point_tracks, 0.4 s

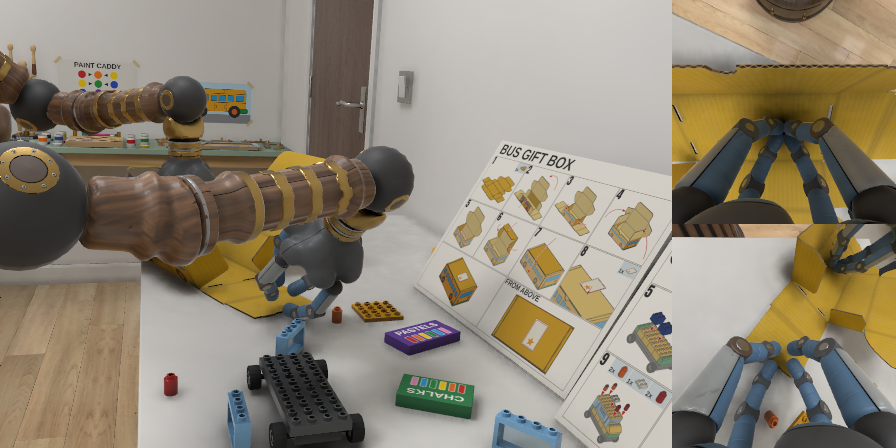R -78 101 1001, -48 55 68, 77 -11 63, 19, tips 0 -20 179, 19 0 179, 0 19 179, -28 0 182. L -282 50 1232, -3 97 25, -99 -6 9, 6, tips 0 12 179, 13 0 179, 0 -13 179, -13 0 179. Base. Camera 371, 6 -97 -23
0: (320.0, 247.3, 0.919)
1: (273.3, 290.9, 0.988)
2: (294.4, 286.5, 1.013)
3: (0.000, -0.020, 0.179)
4: (0.019, 0.000, 0.179)
5: (0.000, 0.019, 0.179)
6: (-0.028, 0.000, 0.182)
10: (184.6, 187.4, 1.202)
11: (179.3, 249.3, 1.233)
12: (192.7, 250.1, 1.231)
13: (0.000, 0.012, 0.179)
14: (0.013, 0.000, 0.179)
15: (0.000, -0.013, 0.179)
16: (-0.013, 0.000, 0.179)
base: (0.000, 0.000, 0.000)

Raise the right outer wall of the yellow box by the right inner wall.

0: (316.8, 230.4, 0.918)
1: (268.1, 267.7, 0.993)
2: (290.0, 264.2, 1.017)
5: (0.000, 0.020, 0.179)
6: (-0.017, 0.001, 0.178)
10: (183.9, 193.6, 1.204)
11: (177.1, 255.1, 1.236)
12: (194.8, 256.1, 1.233)
13: (0.000, 0.021, 0.183)
14: (0.021, -0.002, 0.183)
15: (0.000, -0.012, 0.178)
16: (-0.013, 0.000, 0.178)
